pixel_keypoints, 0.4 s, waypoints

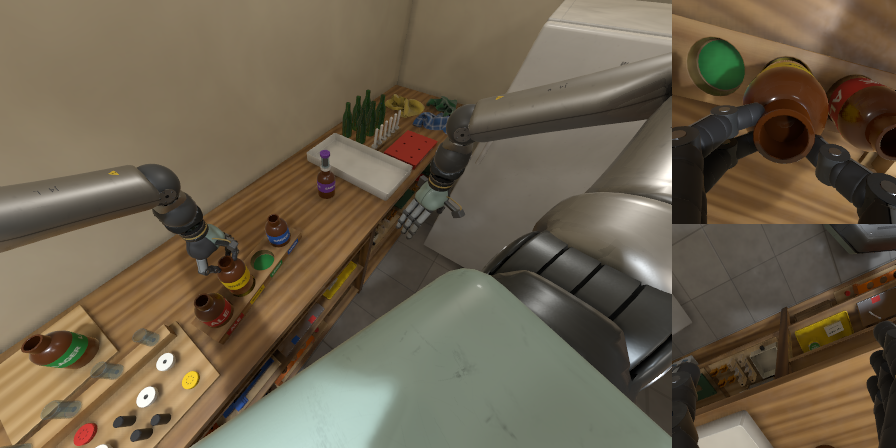R 268 -14 713, 1 61 79, -85 42 -31, 126, tips 0 -75 145, 23 74 147, 0 74 147, -23 74 147. L -330 109 670, 3 60 80, -30 76 -57, 28, tips 0 23 144, 23 -23 146, 0 -23 146, -23 -78 145. Base. Camera 1653, 0 -61 -79

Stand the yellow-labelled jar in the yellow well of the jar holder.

R598450499602478499567507499 L369526524385566527392552514t500459475i500537481m500535483r500499500 B500500500
